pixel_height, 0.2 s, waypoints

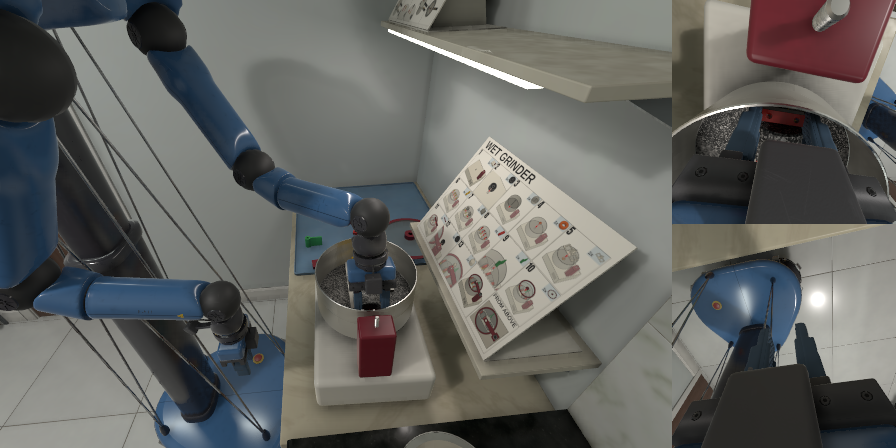R -239 683 386, 0 100 0, 8 0 -100, 26. L 58 558 430, 3 98 -21, -100 1 -5, 45. Base. Camera 758, -2 59 80, 100 4 0

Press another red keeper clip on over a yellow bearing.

R244362074500500500500 L370309203501501501490 B500500500
